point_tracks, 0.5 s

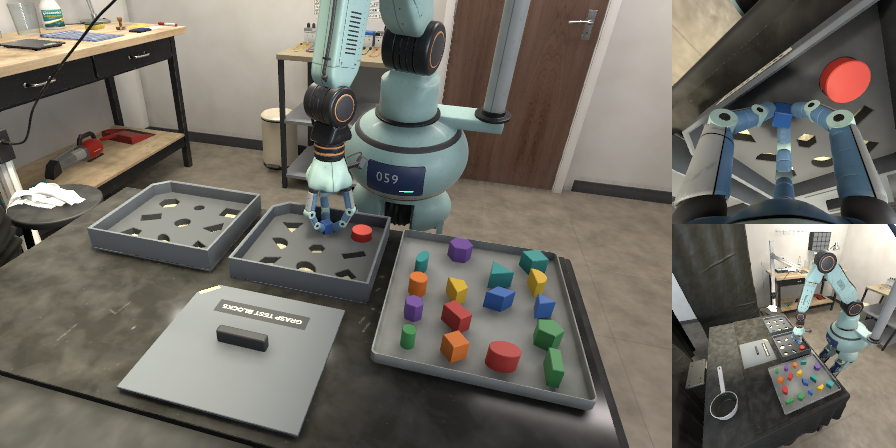R -17 -2 942, -3 86 51, 20 50 -84, 21, tips 0 -19 146, 16 9 146, -15 9 145. Base. Camera 1280, 3 -86 -51
0: (327.8, 169.4, 0.882)
1: (325.0, 217.3, 0.959)
2: (328.6, 227.0, 0.925)
3: (0.000, -0.019, 0.146)
4: (0.016, 0.009, 0.146)
5: (-0.015, 0.009, 0.145)
base: (0.000, 0.000, 0.000)

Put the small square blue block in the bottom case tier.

0: (327.8, 170.5, 0.883)
1: (325.6, 219.9, 0.955)
2: (327.9, 226.2, 0.932)
3: (0.000, -0.017, 0.145)
4: (0.014, 0.008, 0.145)
5: (-0.014, 0.008, 0.144)
